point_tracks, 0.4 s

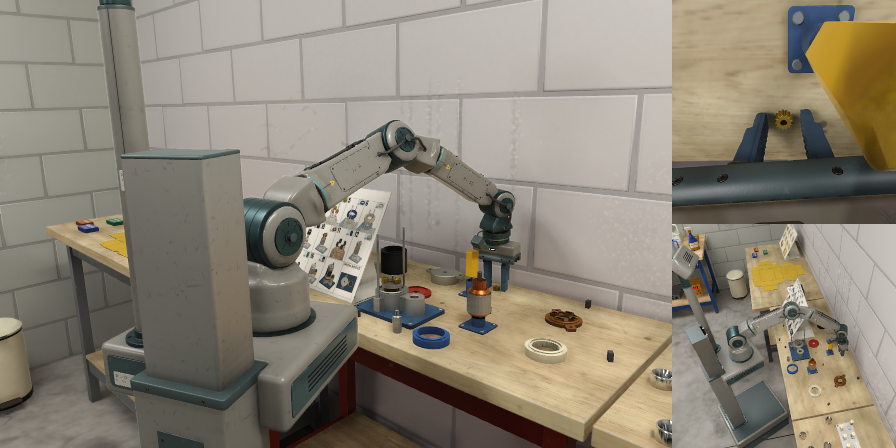R 422 160 1403, 8 95 28, -74 -13 66, 33. Base. Camera 500, -3 -97 -22
0: (495.5, 240.5, 1.369)
1: (505.0, 285.7, 1.386)
2: (486.0, 281.5, 1.421)
base: (0.000, 0.000, 0.000)

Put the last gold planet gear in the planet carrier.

0: (495.4, 240.3, 1.369)
1: (499.0, 284.3, 1.396)
2: (491.8, 282.6, 1.410)
